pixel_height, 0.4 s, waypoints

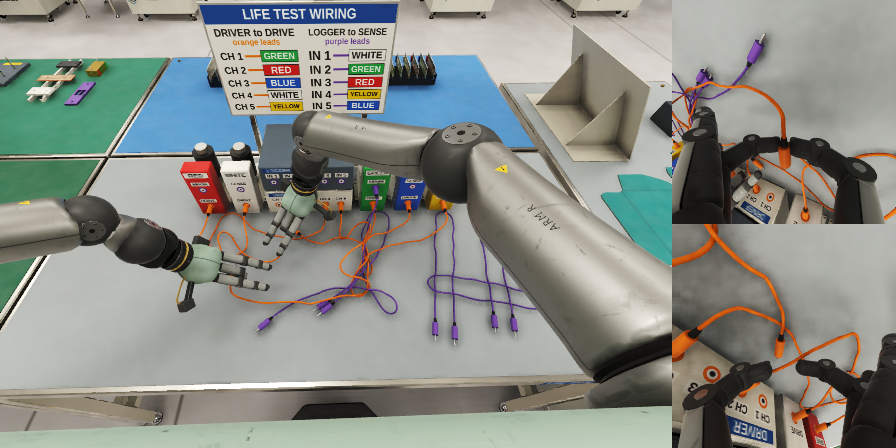R -106 647 482, -23 97 1, -49 -11 -86, 23, tips 0 -21 129, 23 102 129, 0 20 130, -23 95 136. L -228 631 313, 43 89 14, -90 42 13, 5, tips 0 13 128, 23 -85 143, 0 -10 130, -23 -81 144. Base. Head -2 53. Camera 695, 0 80 60, 100 0 0

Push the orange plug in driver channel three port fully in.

R295223045500500500499t500501500i500501499m500500500r500507494 L235278064501500500495t500486492i500495497m500524482r500500500 B500500500
